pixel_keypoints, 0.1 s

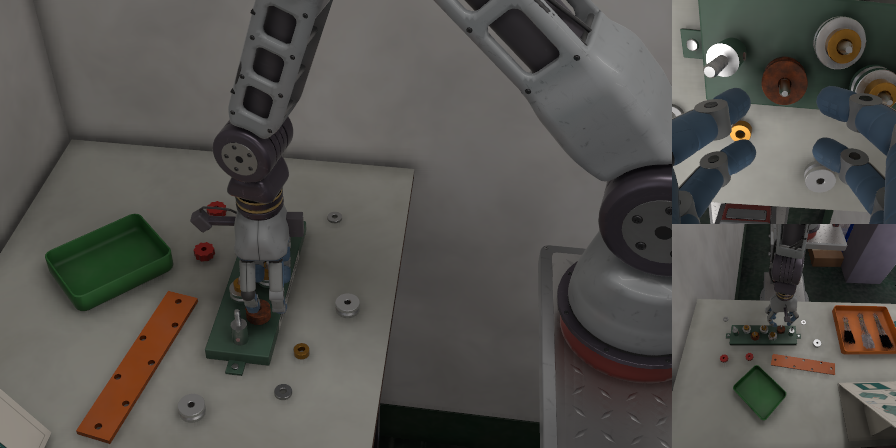R -92 88 1238, 2 74 67, 4 -67 74, 40, tips 19 -28 147, 18 28 147, -18 27 147, -18 -27 146. Base. Camera 972, -2 -74 -67

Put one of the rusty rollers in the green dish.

R427507506431626507434583504t500501500i500501500m500500500r500500500 B500500500
